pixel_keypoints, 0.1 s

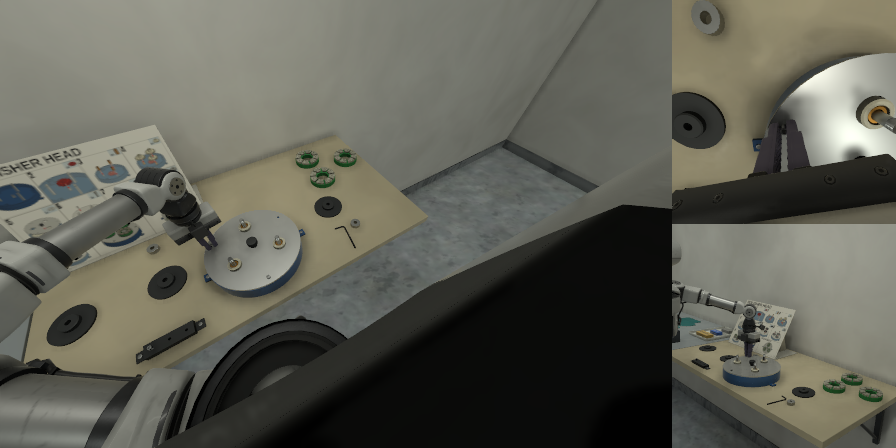R -358 56 638, 0 62 79, 73 -54 42, 9. Base. Camera 603, 0 -61 -79

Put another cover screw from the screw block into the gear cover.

R352489502371530508378528495 B500500500
